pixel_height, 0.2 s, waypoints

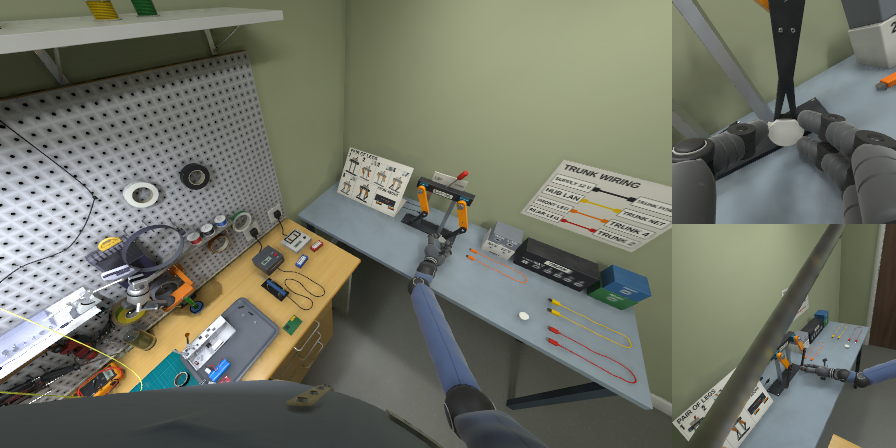R 544 907 734, 58 15 80, 63 54 -55, 29, tips 0 -28 177, 15 24 178, -15 24 178. Base. Camera 960, 0 73 69, 100 0 0

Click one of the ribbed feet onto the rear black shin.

R440239053498500497484t500517494i500490497m500486496 B500500500
